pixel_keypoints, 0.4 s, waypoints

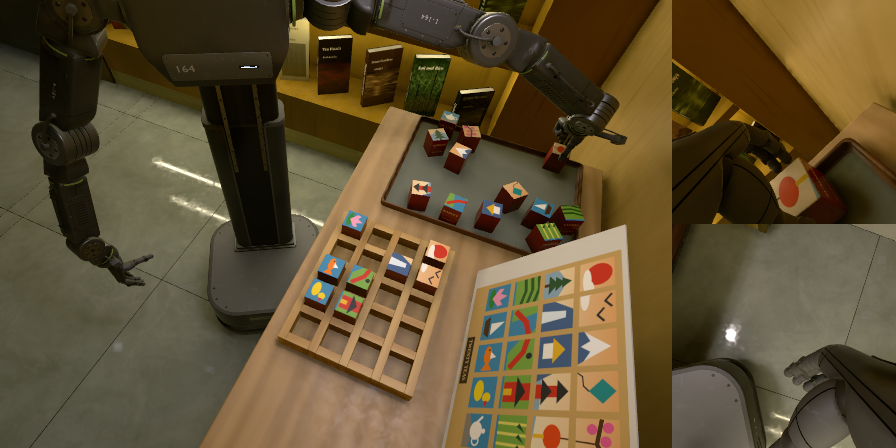R -568 137 1176, 60 -2 80, -43 84 34, 81, tips 13 -10 103, 18 89 104, 3 90 105, -11 90 102, -24 88 86. L 589 -194 1022, -5 58 81, -45 71 -54, 52, tips 13 -7 105, 20 -71 105, 5 -71 106, -8 -34 55, -18 -33 50. Base. Camera 1608, 4 -58 -81

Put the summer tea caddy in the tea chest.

R267574500315547500306587500t500500500i500500500r500500500 L750333504722400506726377502t500498500i500501500m500501500r500500500l500500500 B500500500
